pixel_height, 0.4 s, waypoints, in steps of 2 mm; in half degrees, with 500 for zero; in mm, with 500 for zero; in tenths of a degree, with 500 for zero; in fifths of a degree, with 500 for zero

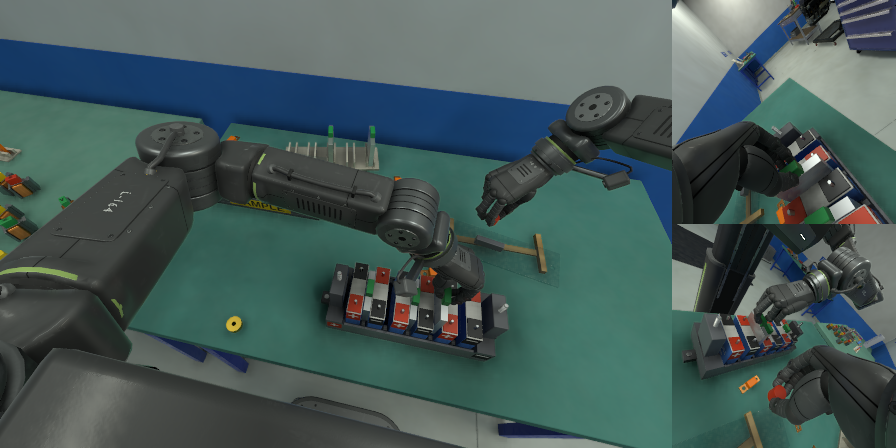R 287 445 327, 0 100 0, -95 0 -31, 9, tips 13 28 104, 21 51 106, 5 50 105, -9 36 47, -18 35 43. L 183 476 191, 1 100 -2, -99 1 17, 7, tips 13 -29 105, 21 -48 106, 5 -49 105, -9 -36 47, -18 -35 43. Base. Head 12 55. Camera 1466, 0 82 57, 100 0 0

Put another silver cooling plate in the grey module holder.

R494216511500500500491t501512496i498492497m500494498r500500500l501499501 L442300481500500500493t501492498i499505498m500503498r500501500l500500500 B500500500 E501500
